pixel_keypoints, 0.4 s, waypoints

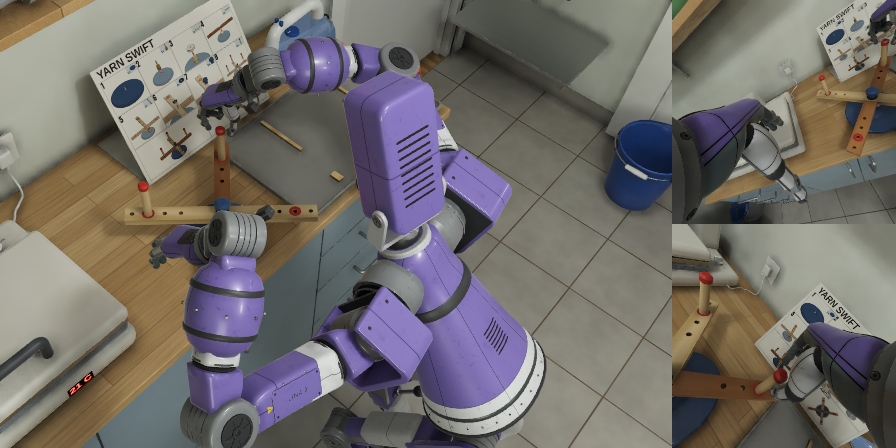R -260 -213 1727, -8 60 80, -96 -26 10, 22, tips 15 21 125, 15 73 125, 6 43 71, -10 40 65. L -244 77 1335, -8 60 80, 86 44 -25, 96, tips 15 12 123, 21 -106 124, 4 -106 125, -13 -107 122. Base. Camera 1465, 8 -60 -80

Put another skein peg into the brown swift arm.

R381294497391357498375351497t500500500i500499500m500501503r500500500 B500500500
